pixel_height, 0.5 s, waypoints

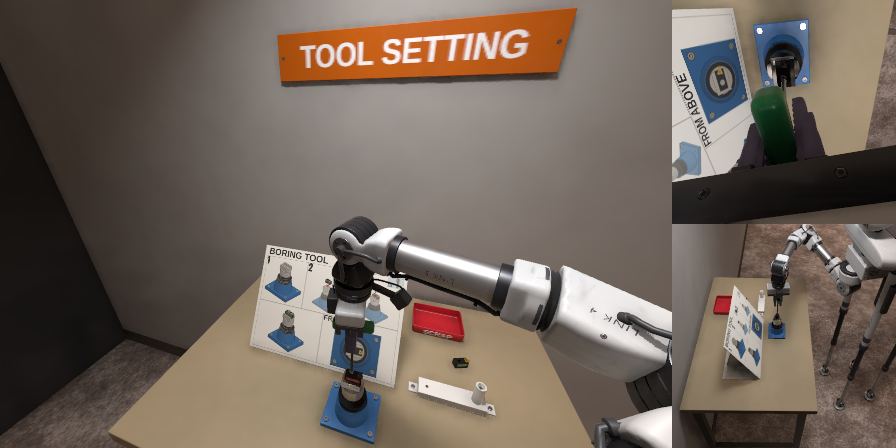R 31 414 361, 0 100 0, -17 0 -99, 17. Base. Camera 640, 0 41 91, 100 0 0

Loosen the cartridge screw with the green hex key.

R350342220500483500483 B500500500
